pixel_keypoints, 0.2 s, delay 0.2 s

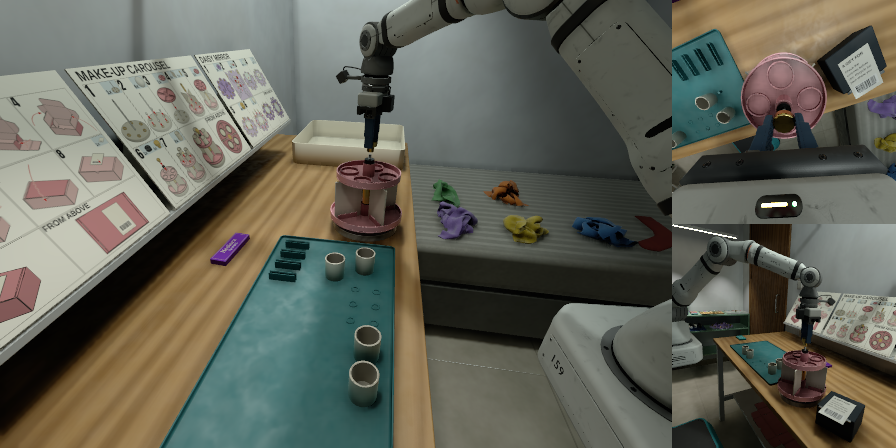R 89 -209 850, -2 87 50, 40 -45 80, 30. Camera 483, 2 -87 -50

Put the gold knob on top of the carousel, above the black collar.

R538305504533381518535378490
